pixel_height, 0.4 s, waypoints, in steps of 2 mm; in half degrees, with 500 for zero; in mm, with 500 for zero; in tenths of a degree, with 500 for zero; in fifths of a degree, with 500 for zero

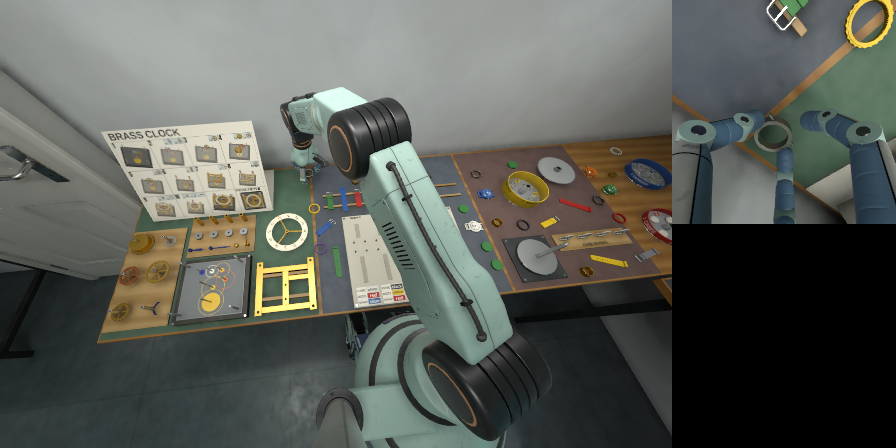R -105 659 545, 0 100 0, -92 0 -38, 40, tips 0 -29 146, 23 13 145, -24 15 146. Base. Head -6 63. Camera 1510, 0 89 46, 100 0 0

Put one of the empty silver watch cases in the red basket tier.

R307174426500500500485t500502500i500500500m502498499 B502464500
